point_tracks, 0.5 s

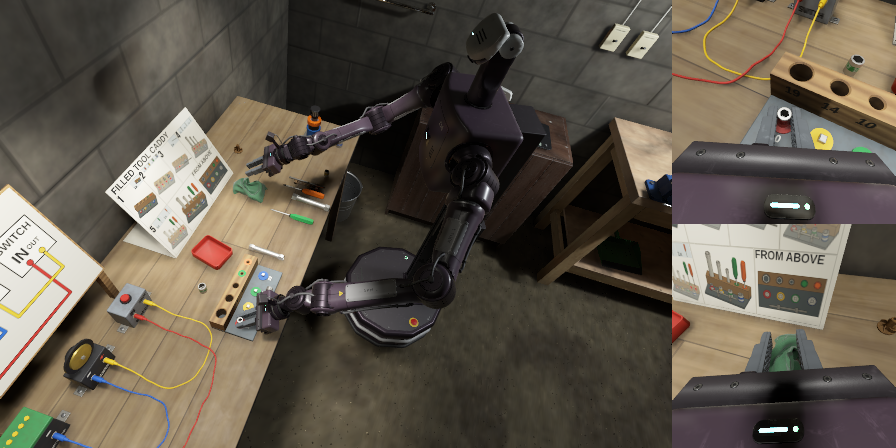R -312 -199 1343, -90 30 32, -6 -80 60, 30. L -278 283 1084, -87 36 33, -11 -81 58, 16. Base. Camera 1100, 13 -60 -79
0: (277.0, 156.4, 1.305)
1: (248.4, 173.2, 1.328)
2: (249.5, 163.4, 1.358)
10: (273.5, 308.3, 1.044)
11: (240.3, 313.9, 1.095)
12: (239.8, 325.8, 1.074)
base: (0.000, 0.000, 0.000)

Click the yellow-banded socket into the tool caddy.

0: (277.0, 156.5, 1.305)
1: (248.3, 173.3, 1.329)
2: (249.4, 163.5, 1.359)
10: (273.7, 308.3, 1.044)
11: (240.7, 311.5, 1.099)
12: (239.9, 328.3, 1.070)
